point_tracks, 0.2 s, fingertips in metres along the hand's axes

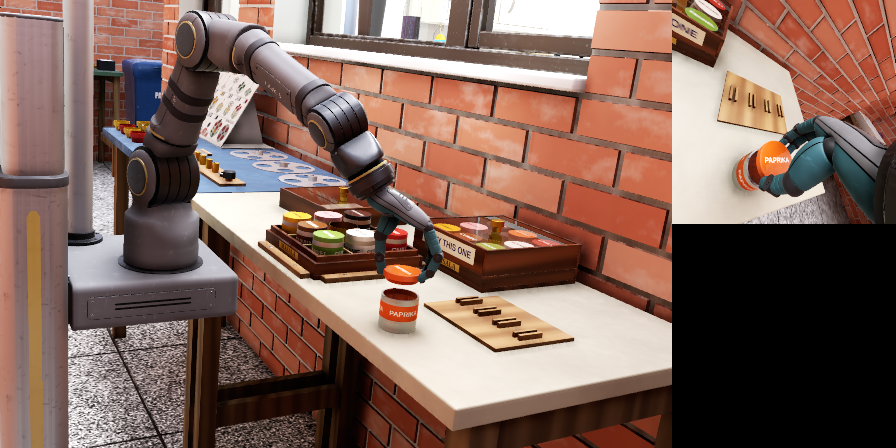R 91 61 971, -9 97 24, 97 14 -19, 44, tips 13 11 105, 18 68 105, 3 66 105. Base. Camera 1175, 9 -96 -25
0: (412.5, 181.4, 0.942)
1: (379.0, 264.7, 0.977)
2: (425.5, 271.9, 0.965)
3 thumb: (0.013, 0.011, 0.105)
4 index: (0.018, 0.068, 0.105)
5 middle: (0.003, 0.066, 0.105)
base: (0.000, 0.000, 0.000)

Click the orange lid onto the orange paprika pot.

0: (411.6, 189.7, 0.945)
1: (383.6, 273.3, 0.979)
2: (419.1, 278.9, 0.970)
3 thumb: (0.016, 0.040, 0.098)
4 index: (0.017, 0.049, 0.101)
5 middle: (0.004, 0.055, 0.102)
